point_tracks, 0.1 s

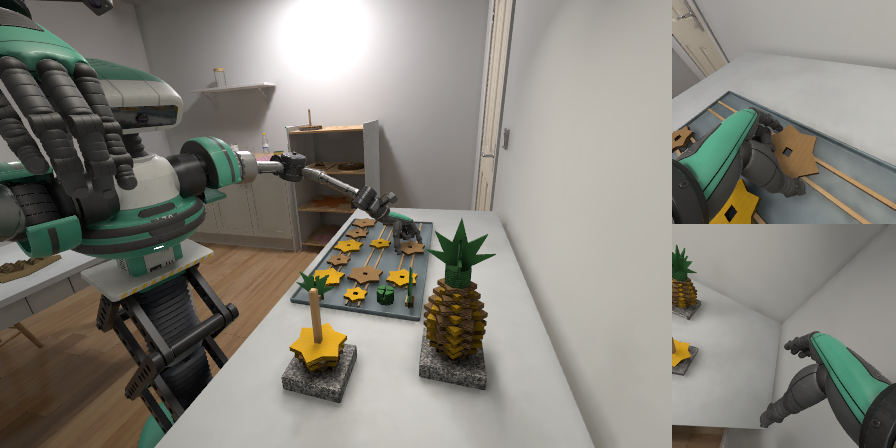R -221 -45 276, 7 93 35, 83 14 -54, 96, tips 15 -12 123, 21 106 124, 4 106 125, -13 107 122, -28 104 102. L 244 73 1028, 31 95 1, -82 27 -51, 58, tips 15 3 124, 15 -97 126, 6 -43 74, -10 -40 66, -21 -40 59. Base. Camera 468, -7 -93 -35
0: (31.6, 14.5, 0.235)
1: (64.1, 169.1, 0.308)
2: (115.8, 175.7, 0.245)
3: (0.015, -0.012, 0.123)
4: (0.021, 0.106, 0.124)
5: (0.004, 0.106, 0.125)
6: (-0.013, 0.107, 0.122)
7: (-0.028, 0.104, 0.102)
10: (397.7, 210.7, 1.027)
11: (400.3, 248.8, 1.008)
12: (416.8, 241.6, 1.048)
13: (0.015, 0.003, 0.124)
14: (0.015, -0.097, 0.126)
15: (0.006, -0.043, 0.074)
16: (-0.010, -0.040, 0.066)
17: (-0.021, -0.040, 0.059)
base: (0.000, 0.000, 0.000)

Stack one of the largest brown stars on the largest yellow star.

0: (31.1, 14.4, 0.234)
1: (63.8, 169.1, 0.308)
2: (115.5, 175.7, 0.245)
10: (397.8, 211.1, 1.027)
11: (401.1, 249.0, 1.010)
12: (416.3, 242.3, 1.047)
13: (0.015, -0.002, 0.124)
14: (0.015, -0.093, 0.126)
